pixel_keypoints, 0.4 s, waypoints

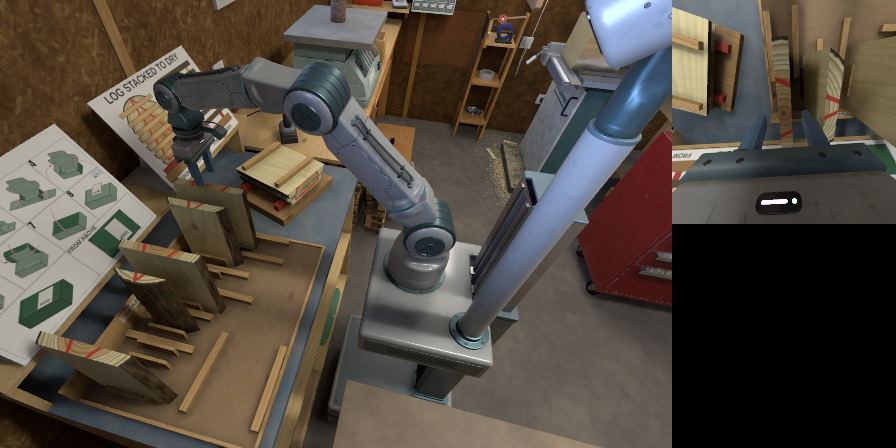R -353 -133 872, -1 68 73, -21 71 -67, 50. Base. Camera 844, 2 -68 -73

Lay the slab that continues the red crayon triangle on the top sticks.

R363400561381441553369465556 B500500500
